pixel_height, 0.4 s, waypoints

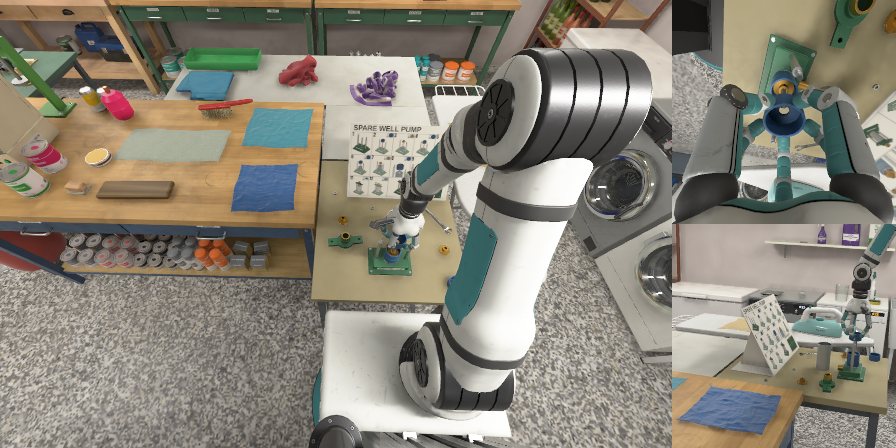R 200 755 428, 0 100 0, 61 0 79, 48, tips 0 -30 146, 29 -9 147, 19 27 146, -20 27 146, -30 -10 146. Base. Camera 938, 0 84 54, 100 0 0

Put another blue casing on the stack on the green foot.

R397237178500500500485t500507497i487505495m494491496r507490495l512504495 B500500500
